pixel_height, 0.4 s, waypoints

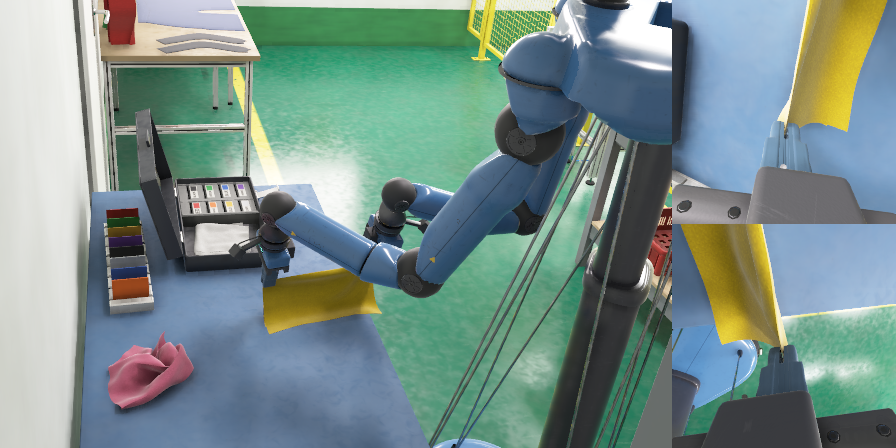R 170 1004 1570, -13 96 25, -36 -28 89, 2. L -72 1004 1473, -7 96 26, 36 27 -89, 2. Base. Camera 1102, 4 50 87, 100 -8 0

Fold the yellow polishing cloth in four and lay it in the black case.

R372266071495509497502 L267278071495508500502 B500500500
